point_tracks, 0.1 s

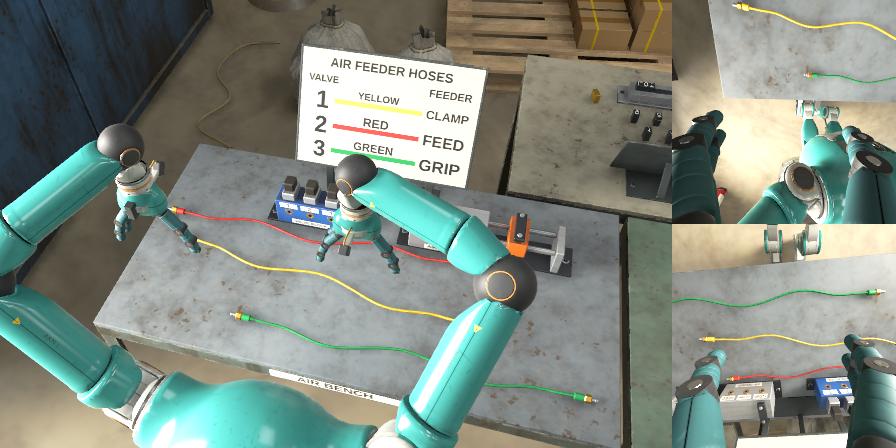R 43 69 1239, 4 64 77, -96 -20 21, 126, tips 0 -75 146, 12 74 147, -12 74 147. L -334 26 1190, 4 64 77, 96 20 -21, 126, tips 0 75 145, 12 -74 147, -12 -74 147. Base. Camera 1246, -4 -64 -77
0: (356.2, 218.6, 1.147)
1: (393.2, 266.3, 1.223)
2: (321.4, 250.3, 1.255)
3: (0.000, -0.075, 0.146)
4: (0.012, 0.074, 0.147)
5: (-0.012, 0.074, 0.147)
10: (139.9, 193.8, 1.098)
11: (192.5, 245.1, 1.174)
12: (122.9, 229.1, 1.206)
13: (0.000, 0.075, 0.145)
14: (0.012, -0.074, 0.147)
15: (-0.012, -0.074, 0.147)
base: (0.000, 0.000, 0.000)

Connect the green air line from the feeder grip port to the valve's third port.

0: (356.5, 218.9, 1.146)
1: (393.6, 266.6, 1.223)
2: (321.7, 250.6, 1.254)
10: (140.0, 194.1, 1.097)
11: (192.7, 245.4, 1.173)
12: (123.1, 229.4, 1.205)
base: (0.008, 0.014, -0.018)
